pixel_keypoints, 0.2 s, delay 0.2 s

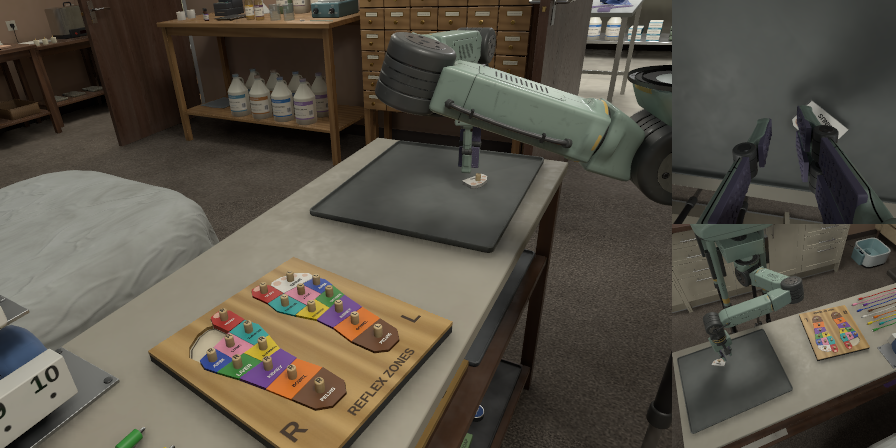R 291 -137 1116, 7 88 47, 35 -46 81, 24. Base. Camera 503, -7 -88 -47

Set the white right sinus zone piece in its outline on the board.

R644331532640414531641403531 B500500500
